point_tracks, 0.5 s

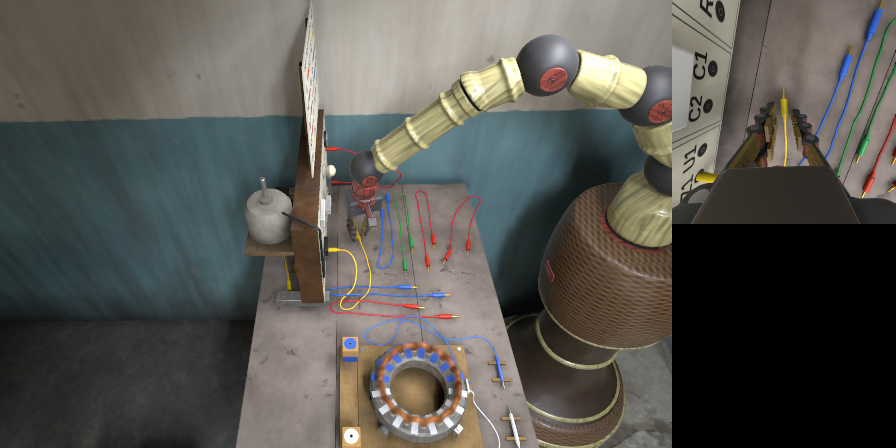R 65 20 1279, -3 54 84, 96 -21 17, 22. Base. Camera 984, -3 -68 -73
0: (361.0, 206.0, 1.178)
1: (350.7, 231.8, 1.275)
2: (364.9, 228.5, 1.282)
base: (0.000, 0.000, 0.000)

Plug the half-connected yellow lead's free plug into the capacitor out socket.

0: (361.4, 210.2, 1.189)
1: (351.1, 235.4, 1.286)
2: (365.2, 232.2, 1.293)
